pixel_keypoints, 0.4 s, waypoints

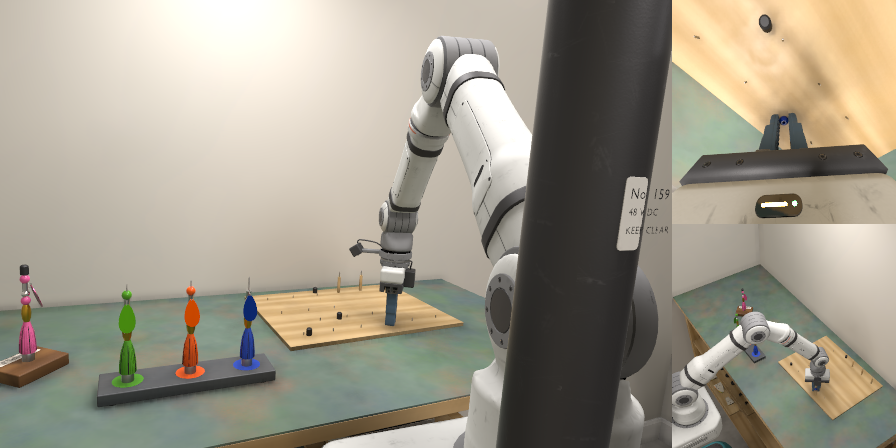R 120 206 1031, -5 99 15, 22 -14 97, 13. Base. Camera 376, 6 -99 -15

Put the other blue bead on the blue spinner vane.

R546529462541614469543610458 B500500500
